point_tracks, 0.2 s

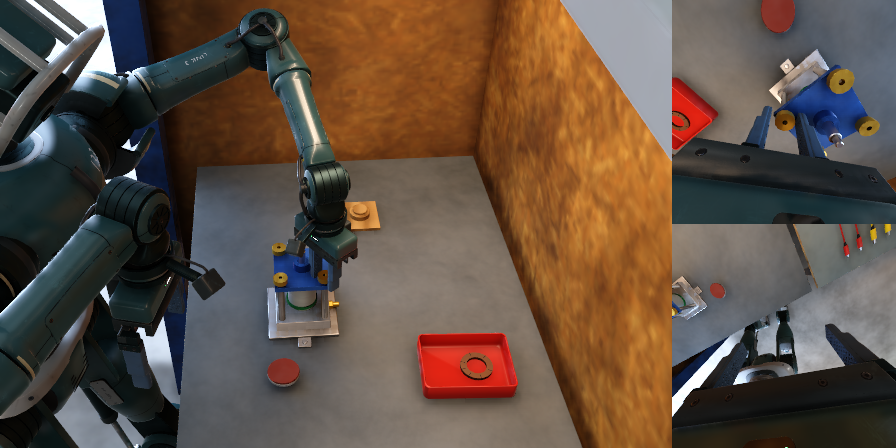R -217 142 957, -2 75 66, -17 65 -74, 110. L -19 93 1368, -2 75 66, -67 -50 55, 34. Base. Camera 1105, 2 -75 -66
0: (144.6, 269.1, 0.878)
1: (176.0, 300.7, 1.005)
2: (139.7, 380.9, 0.908)
10: (324.7, 224.8, 1.289)
11: (313.8, 267.8, 1.383)
12: (334.2, 284.3, 1.353)
base: (0.000, 0.000, 0.000)

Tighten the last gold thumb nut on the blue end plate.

0: (144.7, 268.9, 0.878)
1: (176.1, 300.6, 1.005)
2: (139.8, 380.7, 0.908)
10: (325.0, 224.5, 1.289)
11: (309.7, 272.0, 1.375)
12: (338.6, 279.7, 1.362)
